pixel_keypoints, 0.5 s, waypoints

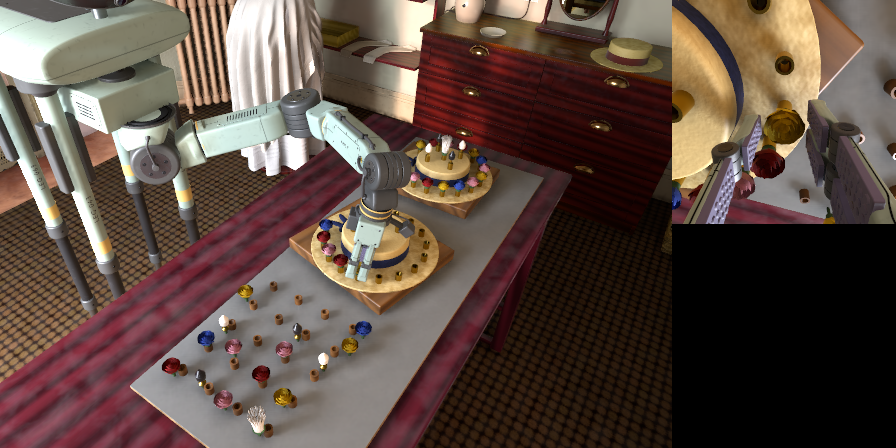R 50 86 1071, -17 74 65, -18 62 -76, 38. Base. Camera 1639, 1 -78 -63

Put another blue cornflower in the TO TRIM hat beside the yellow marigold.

R536484465522537466524565464 B500500500
